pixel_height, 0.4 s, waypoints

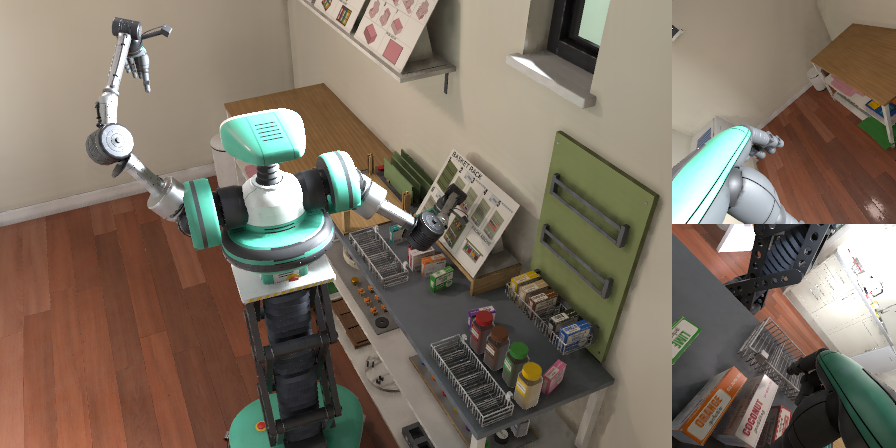R 263 1424 1787, -8 98 20, -93 0 -36, 69, tips 15 -10 124, 15 104 124, 7 43 74, -10 40 66, -21 39 59. L -600 750 1750, 0 100 0, 32 0 -95, 96, tips 15 12 123, 21 -106 124, 4 -106 125, -13 -107 122, -28 -104 102. Base. Camera 1543, -2 60 80, 100 4 0

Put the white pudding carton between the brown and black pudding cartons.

R421249077500499500500t500500500i500499500m500500500r500500500l500500500 L145080793 B500500500
